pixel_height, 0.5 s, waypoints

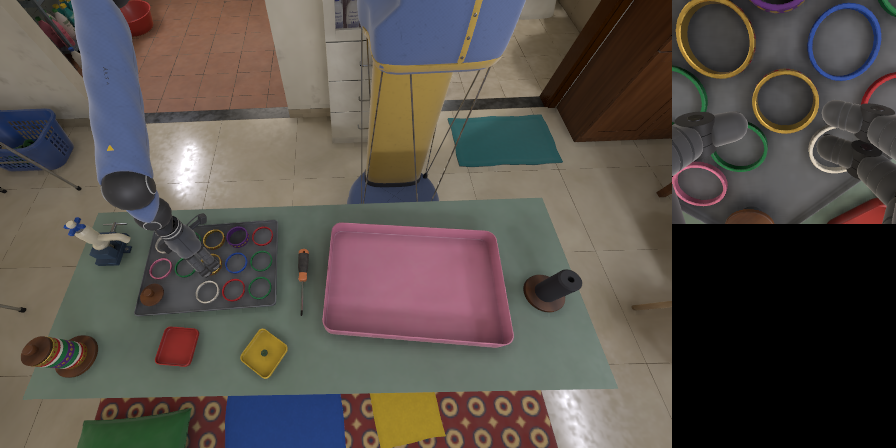R -435 850 351, 2 100 -1, 70 -2 -71, 56, tips 0 -40 164, 15 38 166, -15 38 166. Base. Camera 914, -3 88 48, 100 4 0

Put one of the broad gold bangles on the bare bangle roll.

R209262023500500500501t500500500i500500500m500500500 B500500500
